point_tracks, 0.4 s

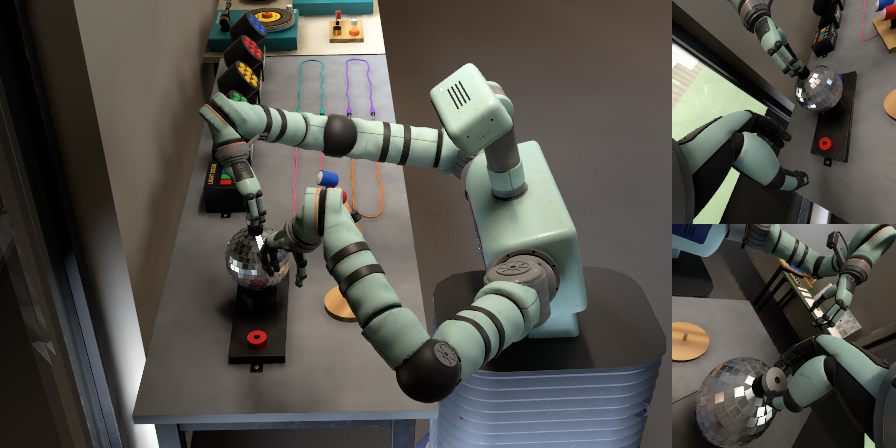R -159 -14 1607, 4 82 58, 38 52 -76, 28, tips 12 17 105, 20 58 106, 6 57 105. L -86 87 1438, 1 82 58, 79 34 -50, 44, tips 13 -11 104, 20 -67 106, 5 -68 105. Base. Camera 1149, -1 -82 -57
0: (246.4, 162.8, 1.538)
1: (248.9, 209.7, 1.626)
2: (256.4, 222.4, 1.589)
3: (0.012, 0.017, 0.105)
4: (0.020, 0.058, 0.106)
5: (0.006, 0.057, 0.105)
10: (281.7, 216.5, 1.368)
11: (299.3, 280.6, 1.421)
12: (271.0, 266.7, 1.454)
13: (0.013, -0.011, 0.104)
14: (0.020, -0.067, 0.106)
15: (0.005, -0.068, 0.105)
base: (0.000, 0.000, 0.000)

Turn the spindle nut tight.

0: (246.4, 162.5, 1.539)
1: (255.2, 211.5, 1.619)
2: (249.9, 219.4, 1.598)
3: (0.015, 0.046, 0.095)
4: (0.018, 0.042, 0.101)
5: (0.005, 0.045, 0.101)
10: (281.7, 216.3, 1.369)
11: (299.3, 280.5, 1.422)
12: (271.0, 266.6, 1.454)
